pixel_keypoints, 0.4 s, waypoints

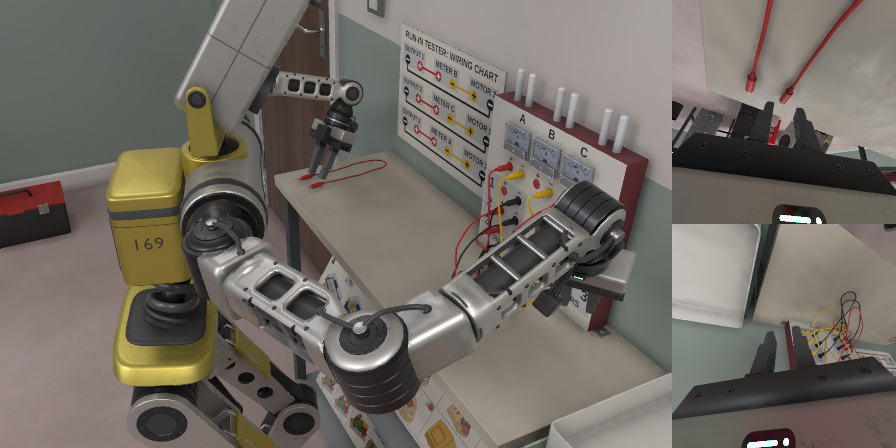R 330 103 907, 24 54 81, -87 -25 43, 23. L -45 -130 1664, -36 92 16, 68 38 -63, 29. Base. Camera 798, -1 -85 -52

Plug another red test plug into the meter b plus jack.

L498369509488441509475431509 B500500500
